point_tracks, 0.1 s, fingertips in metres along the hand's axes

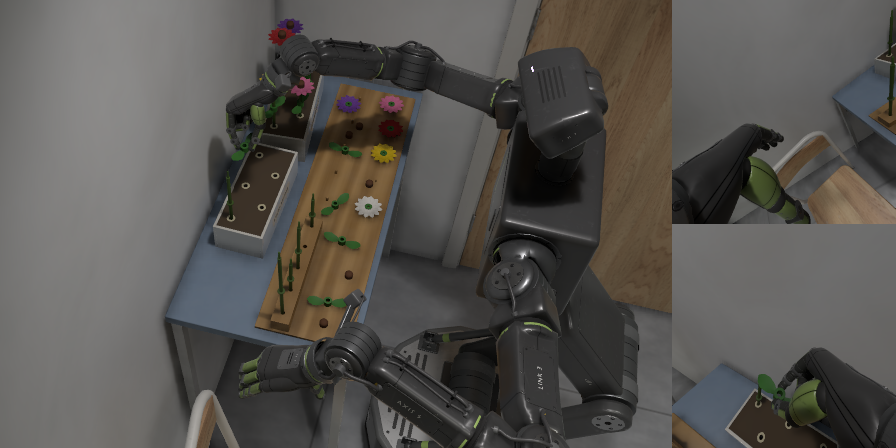R -193 -167 1649, -8 88 47, -99 -11 3, 5, tips 15 31 125, 16 59 126, 7 44 65, -10 42 58, -22 41 52. L -83 261 1283, -5 60 80, 97 23 -11, 96, tips 15 12 123, 21 -106 124, 4 -106 125, -13 -107 122, -28 -104 102. Base. Camera 2254, 5 -60 -80
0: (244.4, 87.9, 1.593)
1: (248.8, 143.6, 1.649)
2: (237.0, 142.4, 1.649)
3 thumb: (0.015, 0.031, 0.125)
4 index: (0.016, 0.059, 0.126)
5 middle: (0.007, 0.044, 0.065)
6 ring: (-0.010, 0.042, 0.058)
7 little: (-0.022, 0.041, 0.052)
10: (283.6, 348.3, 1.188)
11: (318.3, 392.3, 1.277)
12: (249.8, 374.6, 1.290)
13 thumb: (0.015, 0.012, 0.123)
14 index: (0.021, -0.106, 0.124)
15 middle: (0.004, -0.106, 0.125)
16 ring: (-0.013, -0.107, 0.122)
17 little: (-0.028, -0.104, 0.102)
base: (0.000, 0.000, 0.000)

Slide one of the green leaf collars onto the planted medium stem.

0: (233.3, 86.8, 1.574)
1: (239.5, 142.7, 1.631)
2: (229.8, 142.5, 1.630)
3 thumb: (0.015, 0.040, 0.122)
4 index: (0.017, 0.050, 0.123)
7 little: (-0.021, 0.040, 0.053)
10: (283.6, 348.3, 1.188)
11: (318.3, 392.2, 1.277)
12: (249.8, 374.5, 1.290)
